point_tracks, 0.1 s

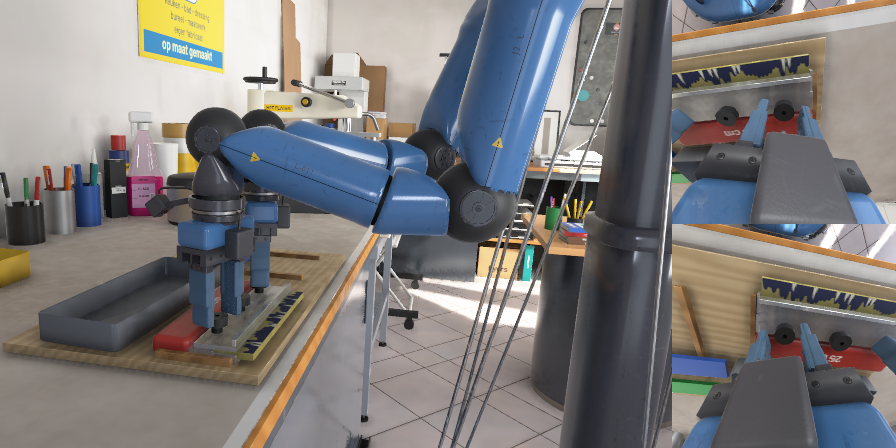R -123 81 876, -4 98 20, 16 20 -97, 44. L -155 113 712, -4 98 20, -48 15 -86, 44. Camera 323, 4 -98 -20
0: (259.7, 199.5, 0.853)
1: (258.0, 267.5, 0.907)
2: (259.1, 278.9, 0.845)
10: (216.4, 219.6, 0.688)
11: (199.6, 316.6, 0.684)
12: (232.4, 302.5, 0.739)

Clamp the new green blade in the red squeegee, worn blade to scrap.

0: (260.7, 193.3, 0.852)
1: (265.0, 261.9, 0.907)
2: (253.6, 272.4, 0.845)
10: (216.1, 213.3, 0.689)
11: (193.2, 307.5, 0.693)
12: (238.3, 299.0, 0.731)
